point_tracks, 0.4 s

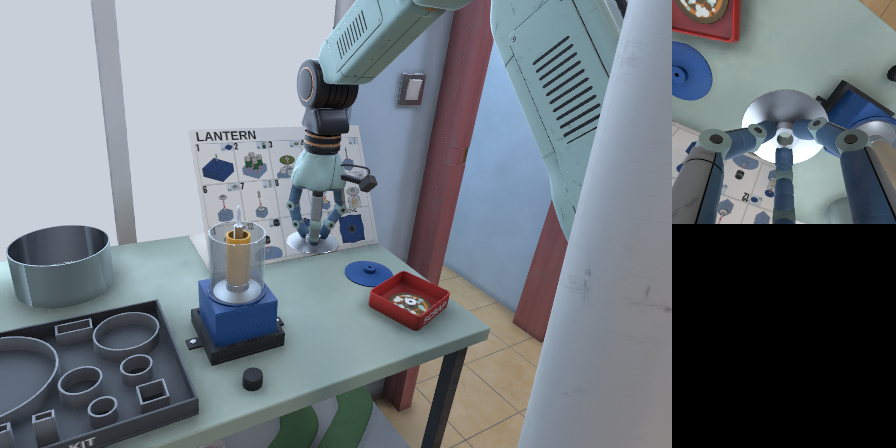R -38 16 791, -10 91 41, -86 13 -50, 19, tips 0 -17 146, 16 9 146, -15 9 147. Camera 503, 10 -91 -41
0: (319.0, 166.2, 0.742)
1: (323.0, 230.3, 0.801)
2: (303.2, 233.5, 0.782)
3: (0.000, -0.017, 0.146)
4: (0.016, 0.009, 0.146)
5: (-0.015, 0.009, 0.147)

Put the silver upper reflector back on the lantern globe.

0: (294.2, 116.9, 0.676)
1: (296.4, 191.1, 0.732)
2: (282.6, 192.6, 0.719)
3: (0.000, -0.007, 0.142)
4: (0.003, 0.002, 0.139)
5: (-0.001, 0.001, 0.139)
